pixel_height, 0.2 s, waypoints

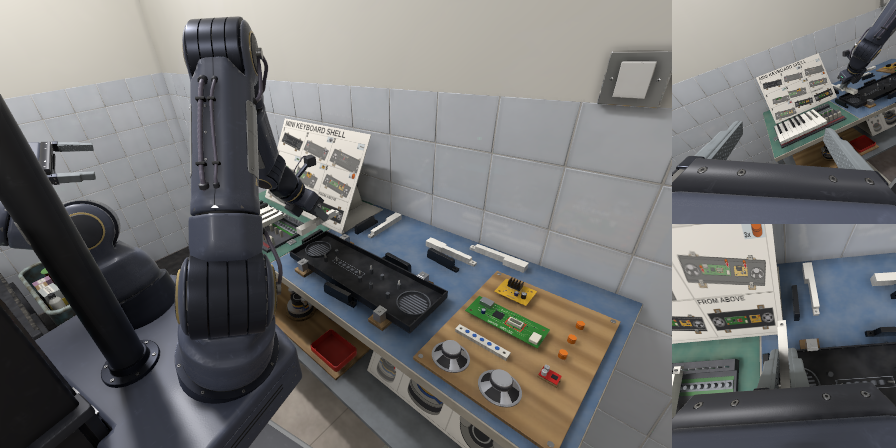R -86 458 829, 44 80 40, 68 0 -73, 12. L -667 249 848, 84 22 49, 40 38 -84, 110. Base. Camera 546, -5 51 86, 100 10 0

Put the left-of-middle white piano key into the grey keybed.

R299213088499499501489 L088160297500500500500 B500501500
